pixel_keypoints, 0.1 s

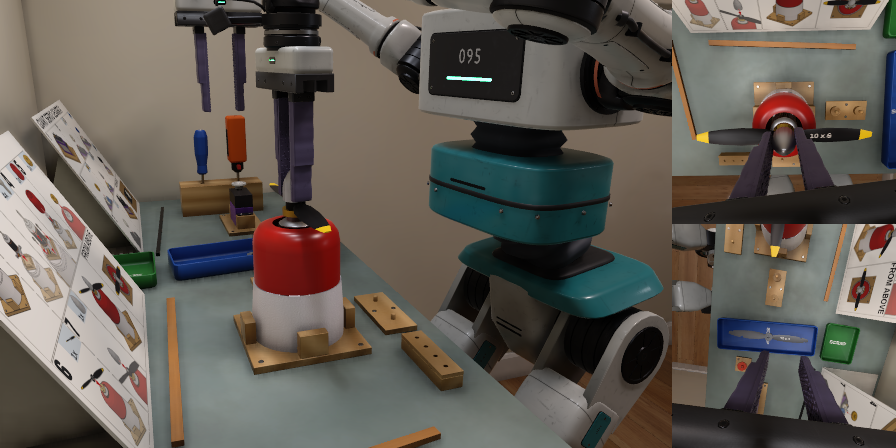R -183 -195 914, 0 96 28, -94 10 -32, 42. L -51 -45 698, 0 96 28, -45 -25 86, 30. Base. Camera 360, 0 -96 -28

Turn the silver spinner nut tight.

R383203500406319500368320500 L457296499448437513470454485
